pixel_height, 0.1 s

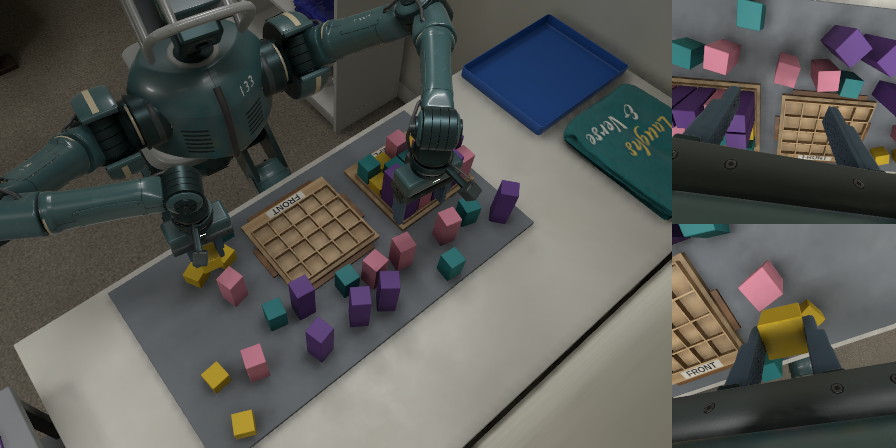R -235 918 503, 0 100 -1, -88 -1 -48, 37. L 158 841 564, 0 100 0, -86 0 -51, 83. Base. Camera 1075, 1 85 53, 100 -1 0

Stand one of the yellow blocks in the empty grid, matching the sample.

R228236154501496500463 L414213205500502500474 B500500500
